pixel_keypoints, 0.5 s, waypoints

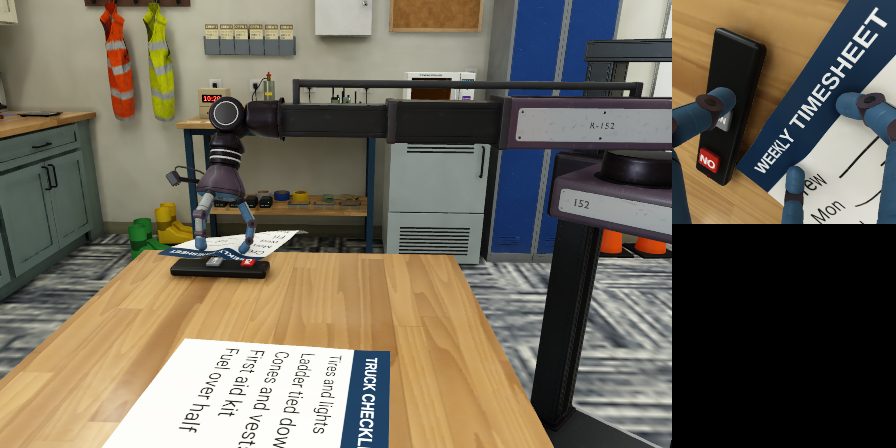R -232 38 943, -10 99 -10, 25 12 96, 89, tips 0 -50 147, 42 30 147, -41 37 146. Camera 1260, 1 -95 -31

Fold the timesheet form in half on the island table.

R386435500363522502389531496t500500500i502495500m499498503
